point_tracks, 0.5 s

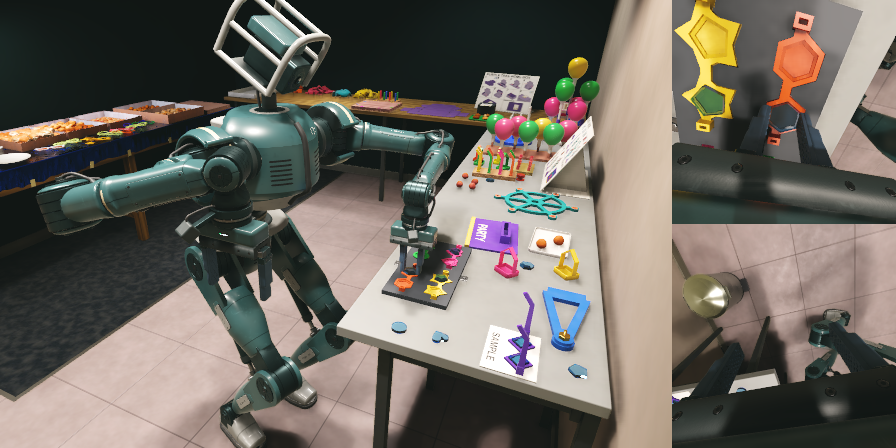R -169 105 792, -1 91 42, -90 -19 39, 100. L 198 116 1207, -1 91 42, -91 -18 38, 31. Base. Camera 1349, 1 -91 -42
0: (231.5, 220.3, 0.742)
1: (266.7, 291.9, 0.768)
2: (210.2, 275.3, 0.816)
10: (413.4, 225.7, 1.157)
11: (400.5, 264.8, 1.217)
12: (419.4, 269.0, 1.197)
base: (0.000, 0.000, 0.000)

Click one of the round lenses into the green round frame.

0: (231.2, 219.9, 0.742)
1: (266.6, 291.5, 0.768)
2: (210.1, 275.1, 0.815)
10: (413.3, 223.3, 1.153)
11: (397.9, 261.9, 1.216)
12: (422.4, 267.3, 1.191)
